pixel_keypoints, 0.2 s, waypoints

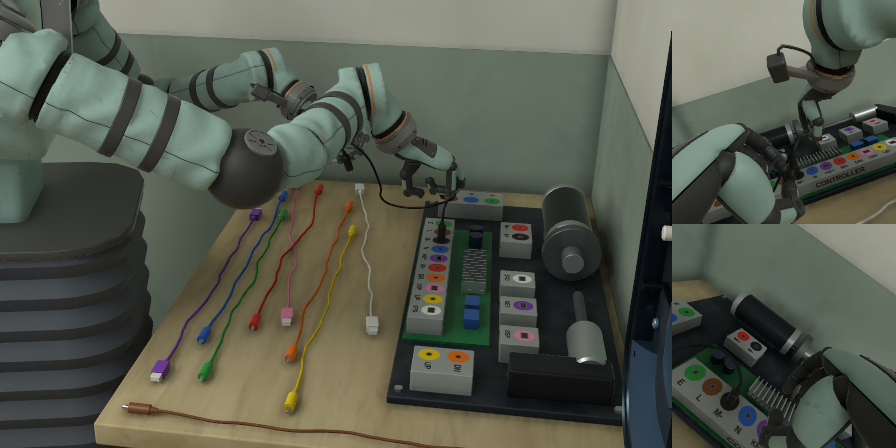R 139 -36 1382, 3 80 59, 99 6 -12, 11, tips 14 23 91, 15 56 91, 5 37 62. L 19 -93 1438, 24 96 -16, -96 26 11, 3, tips 14 -27 91, 16 -47 92, 5 -38 53. Base. Camera 1484, 1 -92 -40

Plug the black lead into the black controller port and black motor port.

R595339494581446493602448493t500500500i500500500m500500500 L493303471507419471518414471t503482489i503518487m500500500 B500500500
